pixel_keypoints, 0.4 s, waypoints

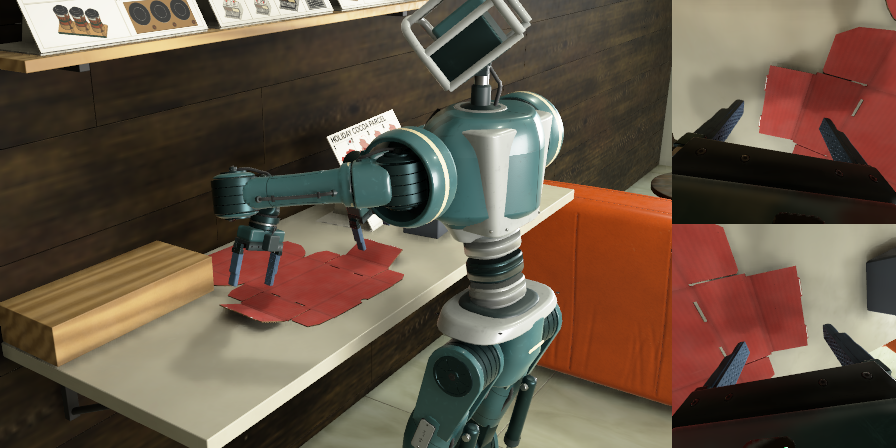R 99 23 2112, 22 80 56, 60 -56 57, 103. L -190 127 1838, -20 97 10, 61 5 79, 106. Base. Camera 830, -1 -94 -34

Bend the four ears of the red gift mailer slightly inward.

R545463475530544458561519470 L411492527431553540391576543 B500500499
